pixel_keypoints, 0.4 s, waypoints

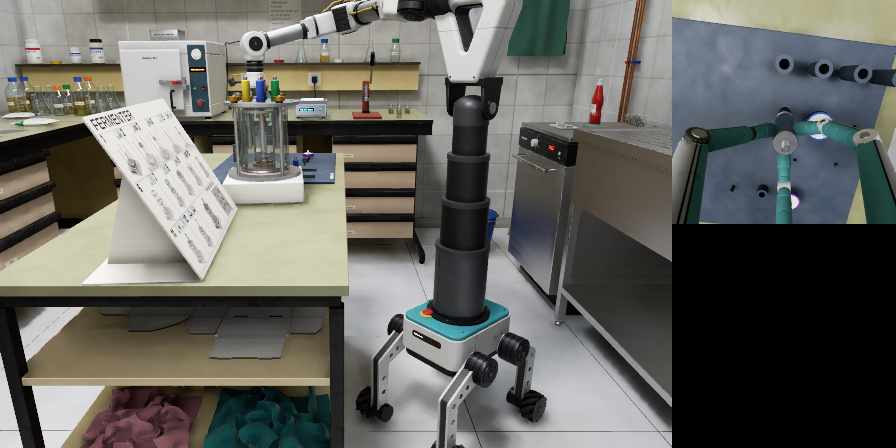R -272 -322 1762, 1 95 30, 40 -28 87, 21, tips 0 -16 198, 15 9 199, -15 9 199. Base. Camera 1157, 0 -95 -30

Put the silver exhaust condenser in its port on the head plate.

R419282480419337484423336477t500517494i478486491m523486490
